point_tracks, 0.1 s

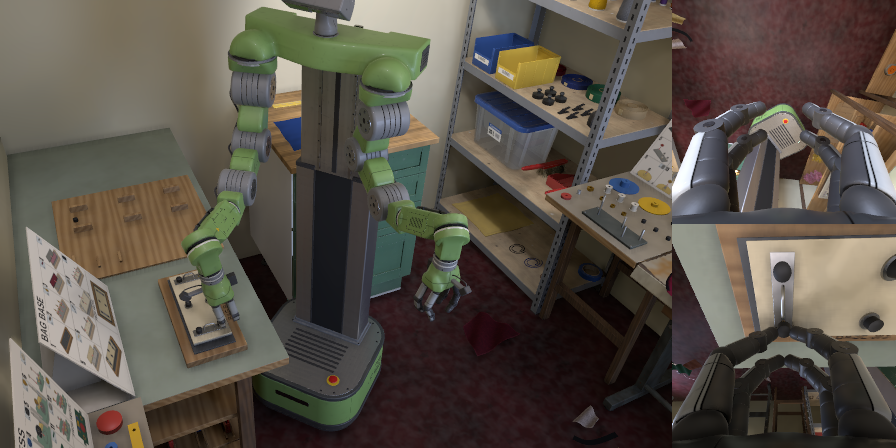R -284 242 1551, 11 75 65, -44 -55 71, 11, tips 18 -13 146, 18 14 146, -18 7 144, -18 -7 144. L 257 217 1539, -5 80 60, -83 30 -47, 40, tips 18 28 147, 18 -28 146, -18 -28 146, -18 28 146. Base. Camera 2031, 4 -80 -60
0: (214.8, 284.3, 1.473)
1: (227.8, 319.7, 1.540)
2: (224.2, 311.8, 1.562)
3: (0.018, -0.013, 0.146)
4: (0.018, 0.014, 0.146)
5: (-0.018, 0.007, 0.144)
6: (-0.018, -0.007, 0.144)
10: (441.5, 272.1, 1.467)
11: (425.7, 311.3, 1.525)
12: (443.0, 302.8, 1.553)
13: (0.018, 0.028, 0.147)
14: (0.018, -0.028, 0.146)
15: (-0.018, -0.028, 0.146)
16: (-0.018, 0.028, 0.146)
base: (0.000, 0.000, 0.000)

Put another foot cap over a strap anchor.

0: (214.7, 285.4, 1.476)
1: (227.1, 319.3, 1.547)
2: (224.7, 314.3, 1.561)
3: (0.018, -0.007, 0.143)
4: (0.018, 0.004, 0.143)
5: (-0.018, 0.004, 0.142)
6: (-0.018, -0.004, 0.142)
10: (441.5, 272.1, 1.467)
11: (425.7, 311.3, 1.525)
12: (443.1, 302.7, 1.553)
